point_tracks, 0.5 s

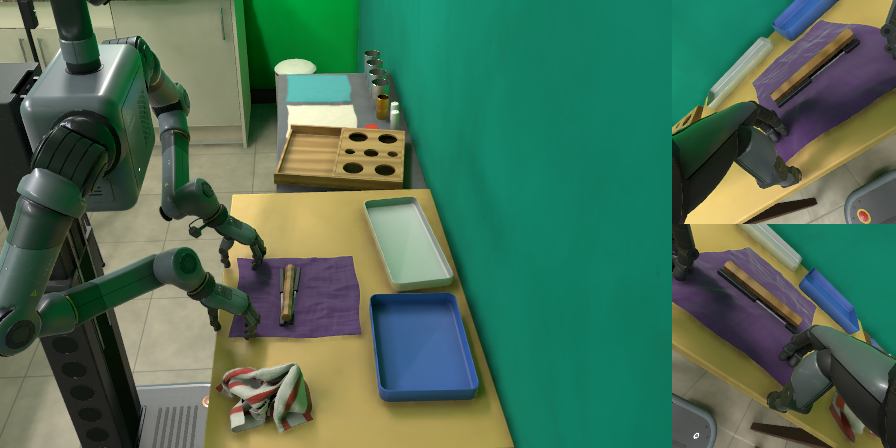R -236 231 1454, -6 80 60, 100 1 9, 51, tips 17 12 123, 27 80 125, 6 80 124, -16 81 121. L -243 100 1629, -7 80 60, -99 -2 -10, 52, tips 17 -13 124, 27 -80 124, 6 -81 124, -16 -81 121. Base. Camera 1077, 1 -80 -60
0: (229.9, 285.3, 1.382)
1: (216.1, 324.4, 1.450)
2: (247.6, 324.2, 1.457)
3: (0.017, 0.012, 0.123)
4: (0.027, 0.080, 0.125)
5: (0.006, 0.080, 0.124)
6: (-0.016, 0.081, 0.121)
10: (239.5, 224.6, 1.557)
11: (226.1, 261.8, 1.625)
12: (254.3, 262.2, 1.632)
13: (0.017, -0.013, 0.124)
14: (0.027, -0.080, 0.124)
15: (0.006, -0.081, 0.124)
16: (-0.016, -0.081, 0.121)
base: (0.000, 0.000, 0.000)

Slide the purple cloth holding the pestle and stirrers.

0: (210.3, 287.6, 1.383)
1: (195.3, 326.5, 1.450)
2: (228.3, 326.8, 1.458)
4: (0.027, 0.082, 0.125)
5: (0.006, 0.083, 0.125)
6: (-0.015, 0.081, 0.121)
10: (219.5, 226.8, 1.557)
11: (205.7, 263.4, 1.625)
12: (234.4, 264.3, 1.633)
13: (0.017, -0.012, 0.124)
14: (0.026, -0.082, 0.125)
15: (0.006, -0.081, 0.125)
